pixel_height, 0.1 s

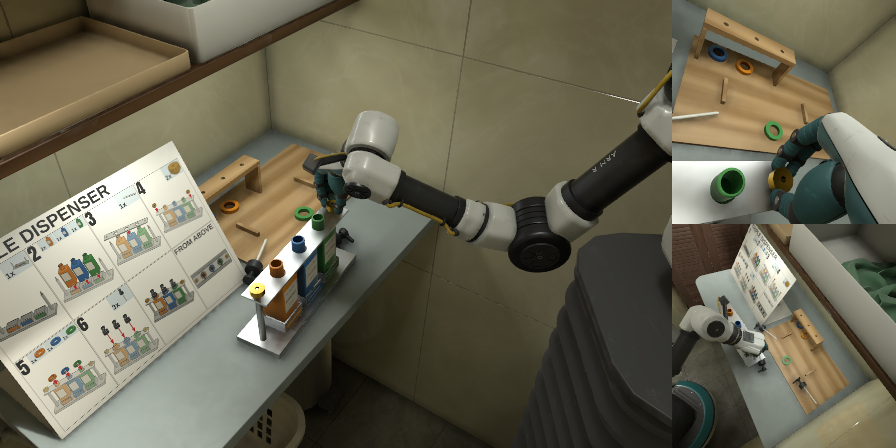R -8 669 879, -1 100 0, -50 -1 87, 16, tips 11 31 123, 22 62 125, 5 63 124, -10 42 56, -22 41 51. Base. Camera 808, 0 63 77, 100 0 0

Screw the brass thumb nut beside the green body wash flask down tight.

R331203139500501500498t500499500i500501500m500501500r500500500l501499501 B500500500
